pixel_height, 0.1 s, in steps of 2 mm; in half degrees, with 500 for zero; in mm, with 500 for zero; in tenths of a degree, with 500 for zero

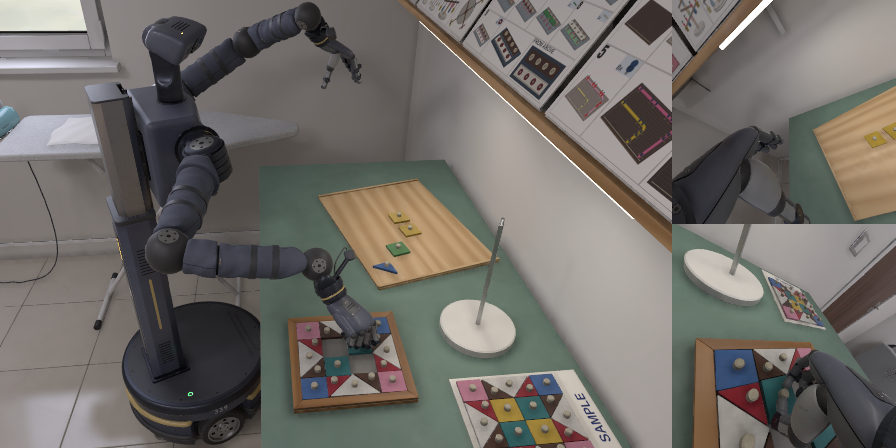R 73 899 844, 4 100 -2, 80 -4 -60, 6, tips 18 32 107, 18 60 108, 6 45 63, -10 42 56, -22 41 51. L 29 522 1547, 0 100 0, -87 0 -49, 96, tips 15 12 123, 21 -106 124, 4 -106 125, -13 -107 122, -28 -104 102. Base. Camera 1740, 1 56 83, 100 -2 0

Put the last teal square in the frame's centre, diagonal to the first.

R358340426500500500506t500496500i499505499m500500502r500500501l500500501 L340081609
